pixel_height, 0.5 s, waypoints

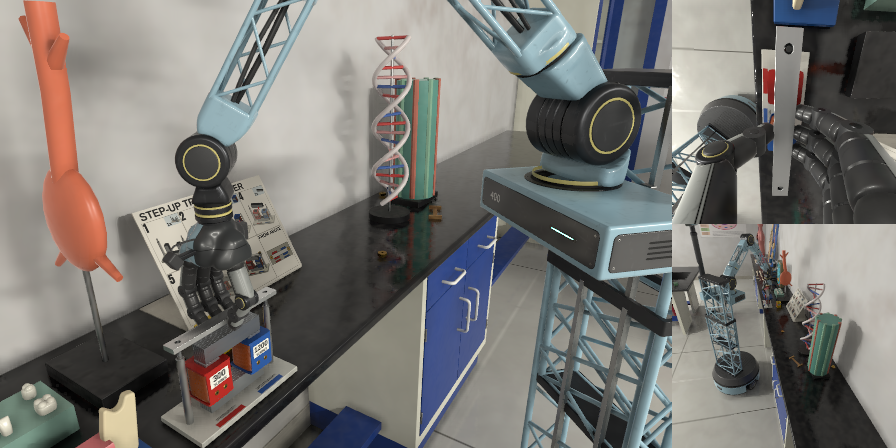R -203 419 713, -1 100 1, -82 -1 57, 20, tips 0 -23 175, 30 20 178, 0 20 178, -30 20 178. Base. Camera 594, -1 34 94, 100 2 0

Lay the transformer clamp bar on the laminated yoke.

R225321157500500501485t500523490i500489496m500487496r500488496
